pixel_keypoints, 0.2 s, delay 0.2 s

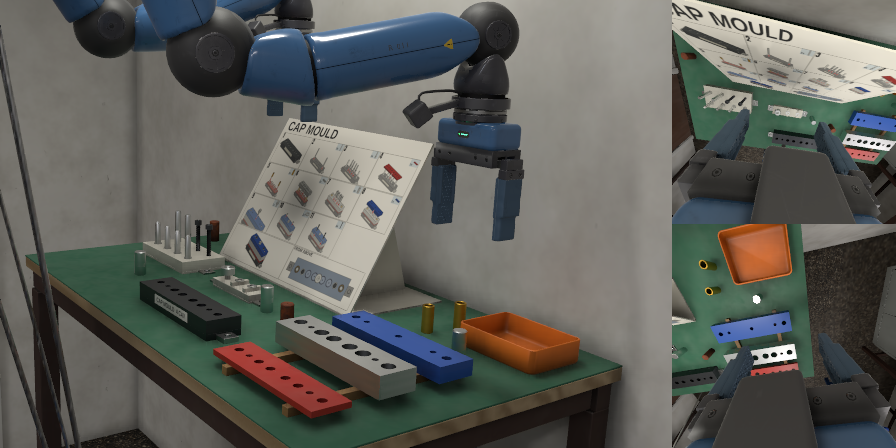R 166 -3 1049, -4 98 21, 59 19 -78, 94. L -76 -191 1460, -4 98 21, 59 19 -78, 94. Base. Camera 415, 4 -98 -21

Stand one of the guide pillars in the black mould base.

R589369489547508466620524514 L422244530427351538415344522 B500500500
